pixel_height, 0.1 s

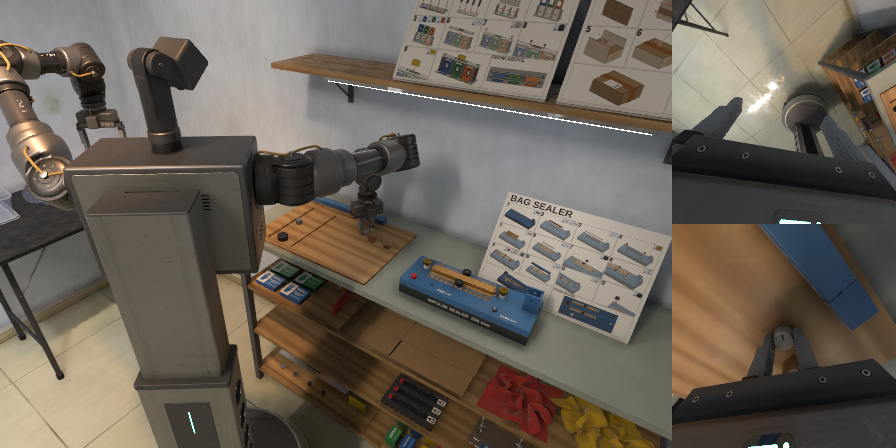R 106 838 1340, 0 100 0, 94 0 34, 27. L -755 506 1330, 0 100 0, 100 0 3, 110. Base. Camera 864, 0 52 86, 100 1 0

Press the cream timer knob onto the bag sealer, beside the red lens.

R365224051500500500491 B500500500
